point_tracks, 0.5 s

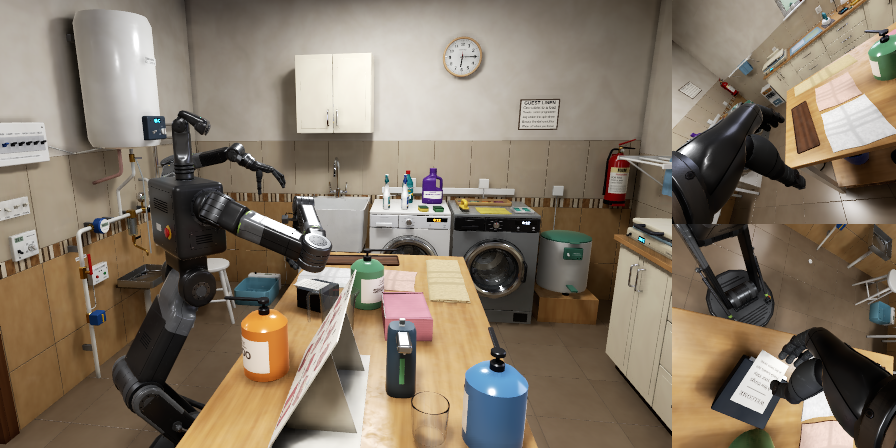R -132 150 1680, 38 93 -2, -75 32 57, 36, tips 15 21 124, 21 72 126, 4 73 125, -12 73 122, -27 75 109. L -289 -158 2013, 27 93 23, -96 27 0, 94, tips 15 8 124, 21 -101 125, 4 -101 126, -13 -101 122, -28 -101 104. Base. Camera 1537, -1 -97 -23
0: (287.5, 233.4, 1.682)
1: (305.0, 261.1, 1.663)
2: (294.3, 265.2, 1.696)
3: (0.015, 0.021, 0.124)
4: (0.021, 0.072, 0.126)
5: (0.004, 0.073, 0.125)
6: (-0.012, 0.073, 0.122)
7: (-0.027, 0.075, 0.109)
10: (262.1, 161.6, 1.985)
11: (258.0, 191.1, 2.013)
12: (282.6, 184.0, 2.013)
13: (0.015, 0.008, 0.124)
14: (0.021, -0.101, 0.125)
15: (0.004, -0.101, 0.126)
16: (-0.013, -0.101, 0.122)
17: (-0.028, -0.101, 0.104)
base: (0.000, 0.000, 0.000)

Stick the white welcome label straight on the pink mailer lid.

0: (287.0, 249.1, 1.701)
1: (304.4, 276.7, 1.682)
2: (293.7, 280.5, 1.714)
3: (0.015, 0.020, 0.125)
5: (0.004, 0.072, 0.125)
10: (262.1, 161.6, 1.985)
11: (258.0, 191.1, 2.013)
12: (282.5, 184.1, 2.013)
13: (0.015, 0.008, 0.125)
14: (0.021, -0.102, 0.125)
15: (0.004, -0.102, 0.126)
17: (-0.028, -0.101, 0.105)
